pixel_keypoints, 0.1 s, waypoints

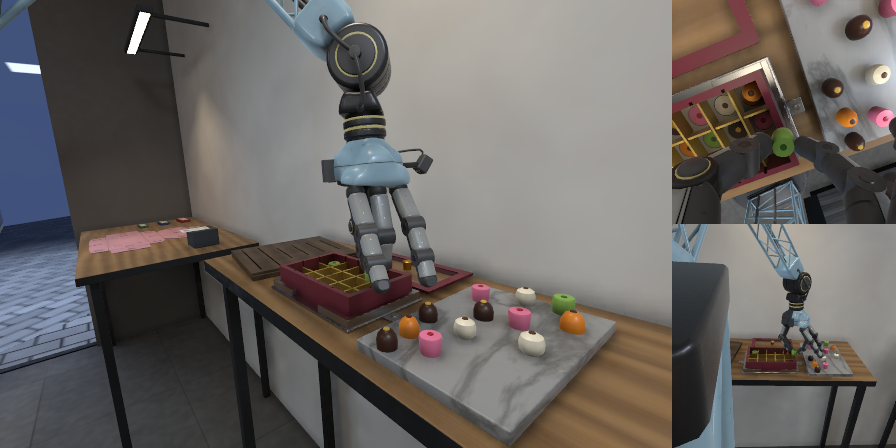R 55 55 491, 8 99 12, 22 10 -97, 20, tips 0 -24 176, 30 109 168, 0 20 178, -30 115 165. Camera 232, -6 -98 -18

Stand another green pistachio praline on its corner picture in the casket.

R514434511519552496516558525t500504498i500500500m500494498r500501499
